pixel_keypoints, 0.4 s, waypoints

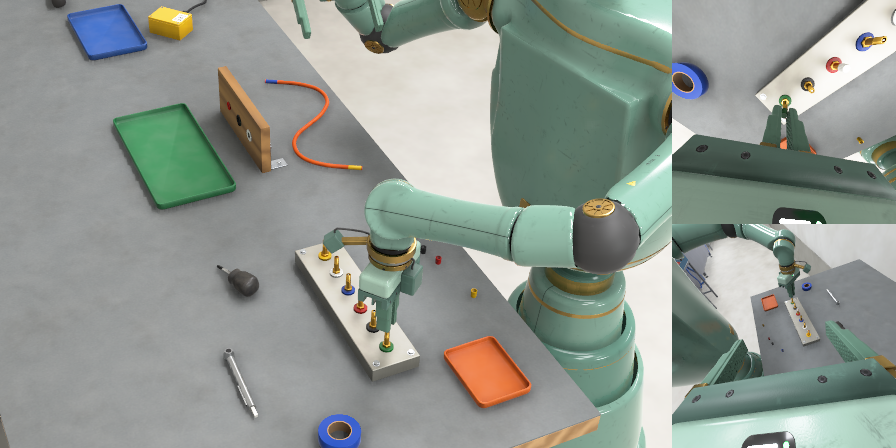R 11 -322 1822, 21 91 -35, -97 14 -22, 110. L 75 141 1660, -2 78 63, 46 -55 70, 9. Camera 1238, 1 -78 -63

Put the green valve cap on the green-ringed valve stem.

L554556503553639503547653504
